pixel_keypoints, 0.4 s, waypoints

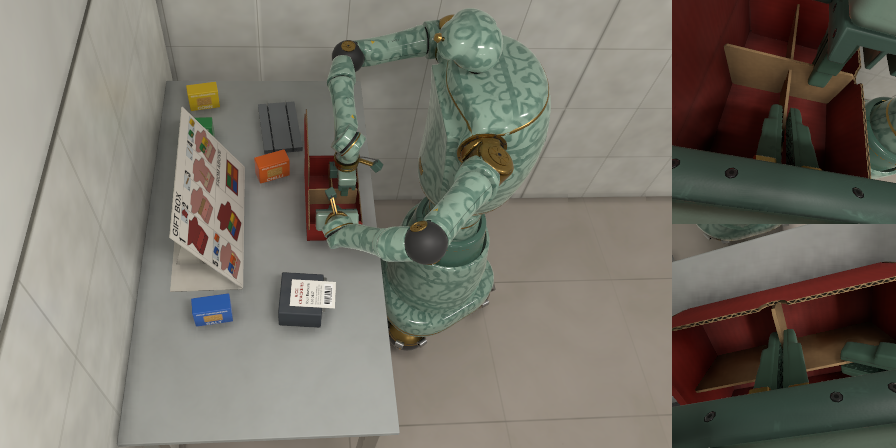R 23 -96 1799, -4 56 83, 6 83 -56, 2. L -5 -41 1761, -8 -30 95, 100 -1 7, 7. Base. Camera 2352, 5 -56 -83

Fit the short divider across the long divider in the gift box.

R509412505507449503507456506 L500496501503477501491477500
